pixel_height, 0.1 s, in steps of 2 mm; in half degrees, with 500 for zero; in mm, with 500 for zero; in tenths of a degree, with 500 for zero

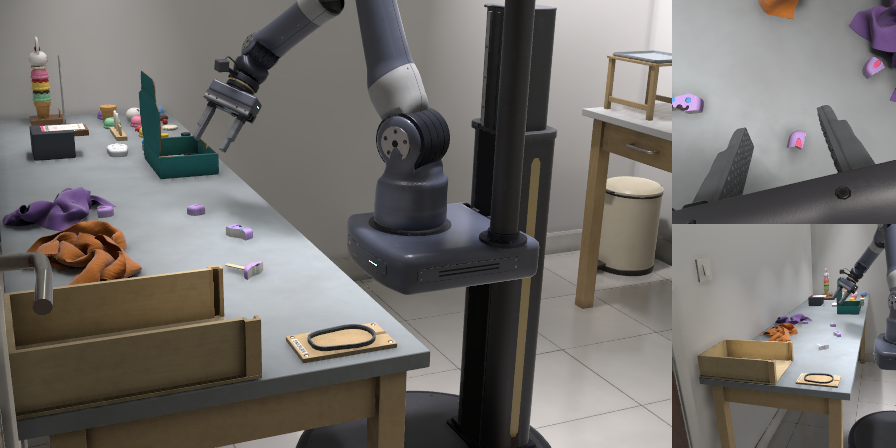R -260 400 1811, -45 79 -42, -88 -30 38, 56. Base. Camera 1321, 0 31 95, 100 -1 0

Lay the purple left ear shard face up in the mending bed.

R205151444479531495500 B500500500
